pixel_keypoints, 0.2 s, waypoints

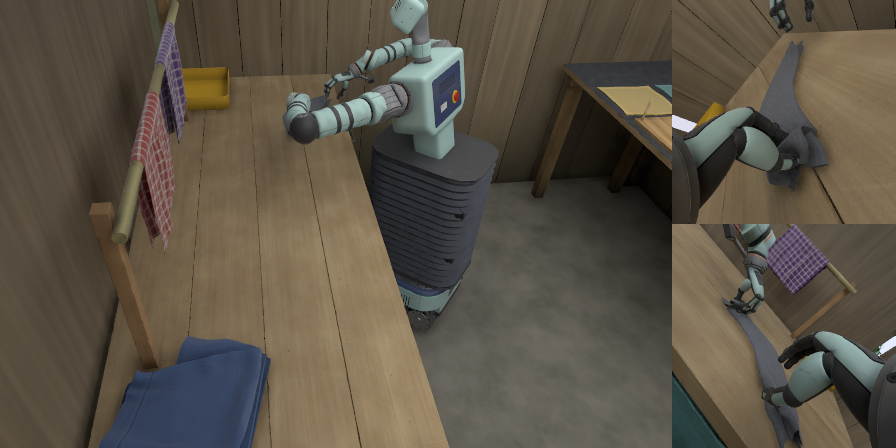R -11 -538 2189, -42 79 45, -82 -11 -57, 40, tips 13 13 104, 18 66 105, 4 66 105. L -147 -363 2054, -4 73 68, 20 67 -71, 7, tips 13 -27 105, 18 -46 106, 3 -47 105. Base. Camera 1893, 4 -75 -66

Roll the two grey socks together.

R508267500503309502489303498t500499500i500500500m500500500 L462321502462362504461360500t500493499i500507498m500505500 B500500500
